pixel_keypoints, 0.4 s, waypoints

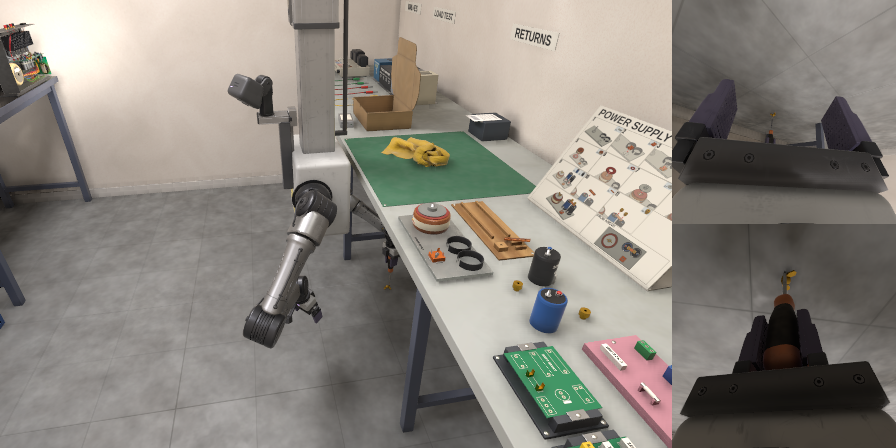R 277 190 2121, 0 85 52, 49 45 -74, 29. L -108 343 1649, 20 69 69, -76 -33 56, 94. Base. Camera 1429, 0 -85 -52

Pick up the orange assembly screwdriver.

R555527495552555490555559500 L463603500 B500500500
